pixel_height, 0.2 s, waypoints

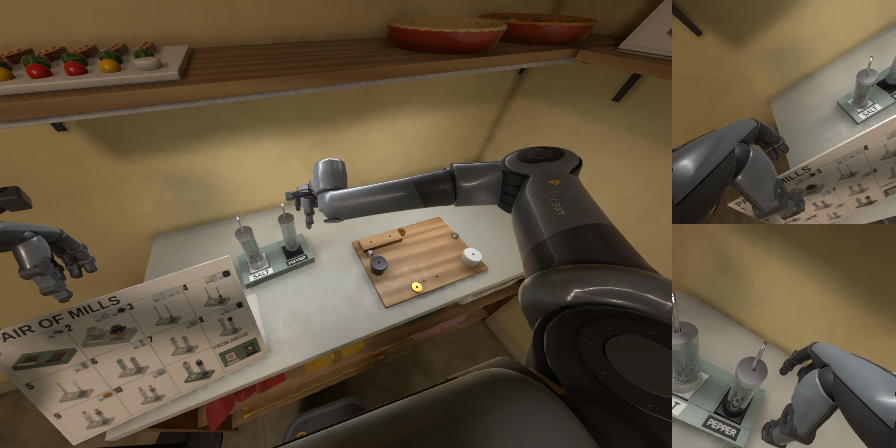R -94 479 484, -15 99 -8, -36 2 93, 45, tips 17 4 123, 27 89 125, 6 44 74, -13 40 66. L -448 343 191, 18 94 -30, 50 -35 -79, 59, tips 17 -9 124, 27 -85 125, 6 -85 125, -16 -85 121. Base. Head -16 47. Camera 679, 0 73 68, 100 0 0

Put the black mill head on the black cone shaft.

R319221180501488498502t500499500i501501500m500500500r500500500 L072278337500500500501t500500500i500500500m500500500r500500500 B500500500
